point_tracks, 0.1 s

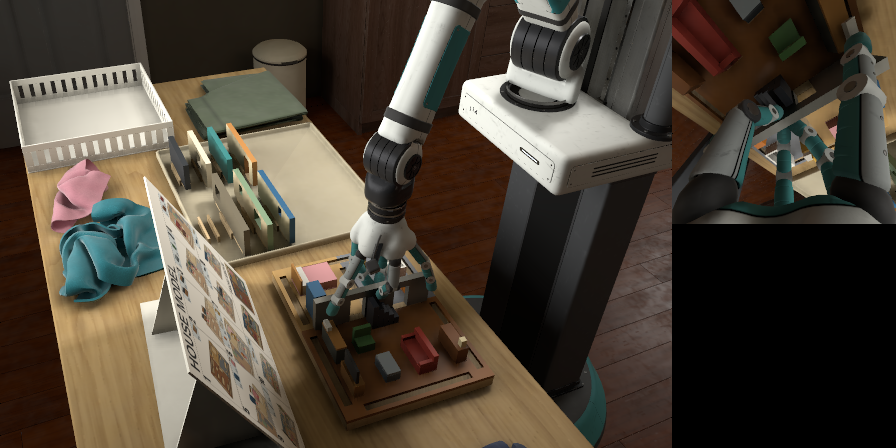R 70 104 1170, -6 81 59, -39 -56 73, 12, tips 0 -15 146, 96 -31 143, 7 11 146, -8 11 147, -89 -29 145. Base. Camera 867, 3 -80 -60
0: (383.2, 227.6, 1.100)
1: (380.4, 290.5, 1.158)
2: (372.3, 278.7, 1.182)
3: (0.000, -0.015, 0.146)
4: (0.096, -0.031, 0.143)
5: (0.007, 0.011, 0.146)
6: (-0.008, 0.011, 0.147)
7: (-0.089, -0.029, 0.145)
base: (0.000, 0.000, 0.000)

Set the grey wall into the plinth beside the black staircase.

0: (383.1, 225.8, 1.098)
1: (381.4, 290.4, 1.153)
2: (371.2, 275.7, 1.183)
3: (0.000, -0.020, 0.146)
4: (0.101, -0.033, 0.140)
5: (0.011, 0.016, 0.146)
6: (-0.012, 0.015, 0.147)
7: (-0.096, -0.031, 0.141)
